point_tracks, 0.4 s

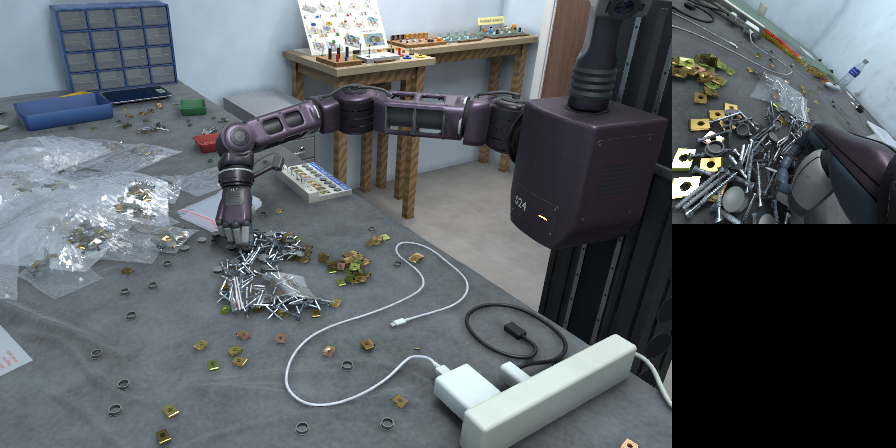R -161 46 1027, 10 89 45, -2 45 -89, 0, tips 15 33 90, 16 44 91, 5 37 56, -8 34 51, -18 33 46. Base. Camera 512, 1 -89 -45
0: (236.8, 188.6, 0.973)
1: (249.2, 244.9, 1.036)
2: (247.5, 250.2, 1.018)
3: (0.015, 0.033, 0.090)
4: (0.016, 0.044, 0.091)
5: (0.005, 0.037, 0.056)
6: (-0.008, 0.034, 0.051)
7: (-0.018, 0.033, 0.046)
base: (0.000, 0.000, 0.000)

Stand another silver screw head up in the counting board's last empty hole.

0: (233.9, 183.2, 0.968)
1: (246.5, 240.1, 1.031)
2: (244.8, 245.4, 1.013)
3: (0.015, 0.035, 0.089)
4: (0.016, 0.042, 0.090)
6: (-0.008, 0.035, 0.050)
7: (-0.018, 0.034, 0.045)
